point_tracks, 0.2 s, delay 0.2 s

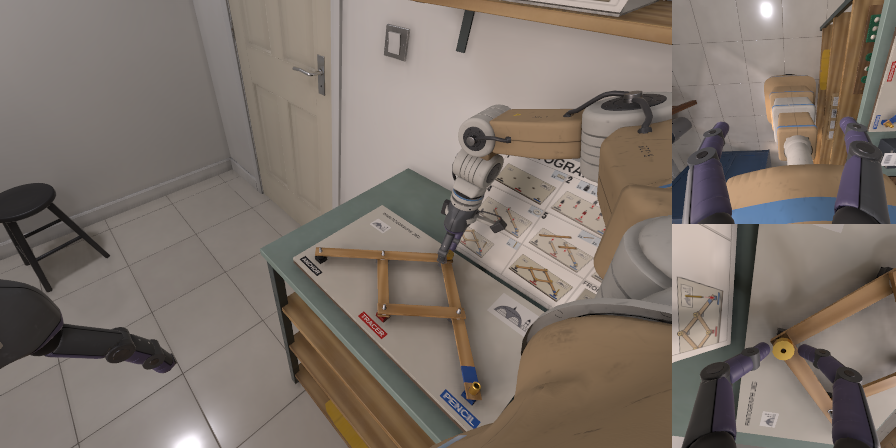R 262 66 771, 0 74 67, -62 52 -58, 32, tips 0 -25 146, 0 24 146. L -211 152 257, 0 75 67, 76 -43 48, 126, tips 0 75 146, 0 -74 147. Base. Head -40 42. Camera 636, 0 -74 -67
0: (460.6, 211.9, 0.690)
1: (452.1, 244.9, 0.786)
2: (442.5, 257.8, 0.756)
3: (0.000, -0.025, 0.146)
4: (0.000, 0.024, 0.146)
10: (-60.8, 340.8, 0.177)
11: (158.8, 360.0, 0.292)
12: (-63.3, 497.4, 0.222)
13: (0.000, 0.075, 0.146)
14: (0.000, -0.074, 0.147)
base: (0.000, 0.000, 0.000)
head: (-0.700, 0.735)

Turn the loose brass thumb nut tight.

0: (460.6, 212.0, 0.690)
1: (441.6, 243.5, 0.789)
2: (453.4, 259.3, 0.752)
10: (-60.5, 340.4, 0.177)
11: (158.8, 359.8, 0.292)
12: (-63.0, 497.0, 0.222)
head: (-0.698, 0.735)
